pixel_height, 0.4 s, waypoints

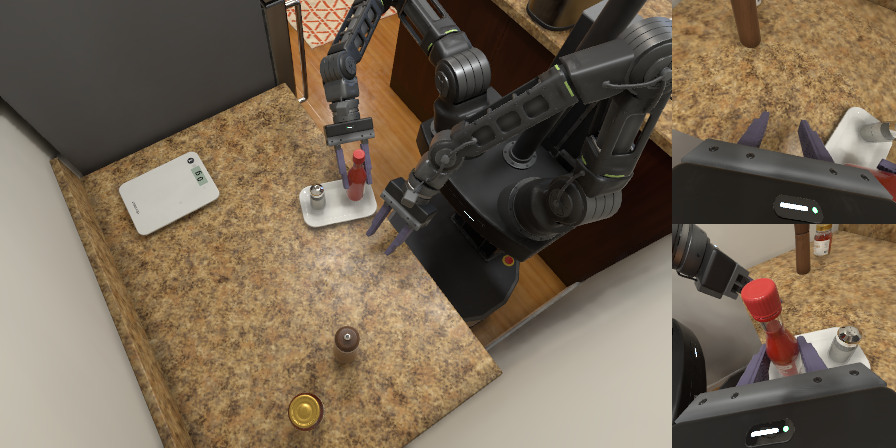R 50 875 515, 18 62 -77, -97 0 -23, 46. L 103 888 366, -42 83 -37, -65 1 76, 51. Camera 958, 0 91 42, 100 0 0

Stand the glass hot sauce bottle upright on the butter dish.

R356181081500500500513 L380239071
